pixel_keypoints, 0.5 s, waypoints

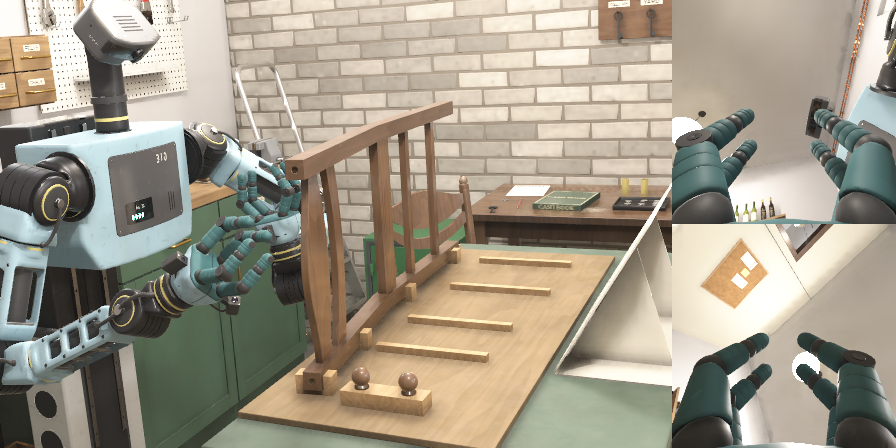R -109 24 1180, 78 -48 -40, -8 -71 70, 27, tips 19 -22 131, 19 21 131, -19 21 131, -19 -21 131. L -136 -93 1654, -28 -95 -11, -85 19 48, 58, tips 19 37 131, 19 -37 131, -19 -37 131, -19 36 131. Base. Camera 599, -7 -97 -22

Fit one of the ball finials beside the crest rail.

R395557536472567553478540561t500500500i500501500m500501500r500499500 L445516500410433501445418499t500501500i500500500m500500500r500500500
